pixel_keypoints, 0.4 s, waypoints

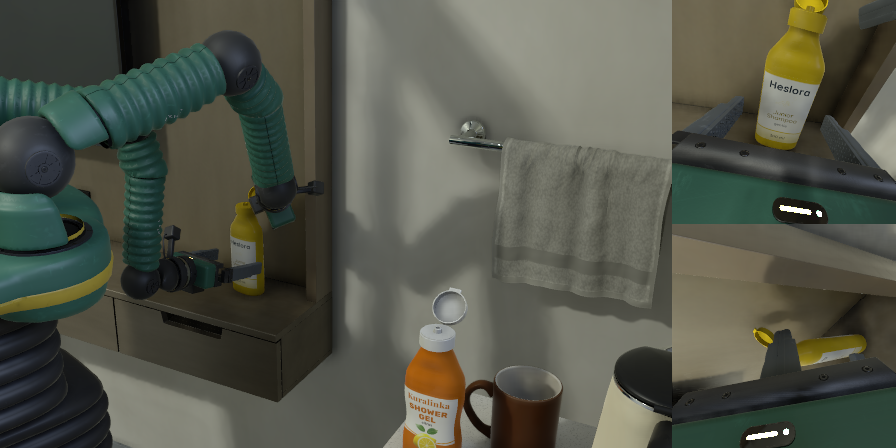R -132 -39 1745, -11 9 99, 38 92 -4, 0. L -214 79 1796, 57 -10 82, 81 21 -54, 110. Base. Camera 1540, 0 -93 -36

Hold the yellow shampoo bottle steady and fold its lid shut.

R437462517432464516437481516 L376568525435566526393547522 B500500500
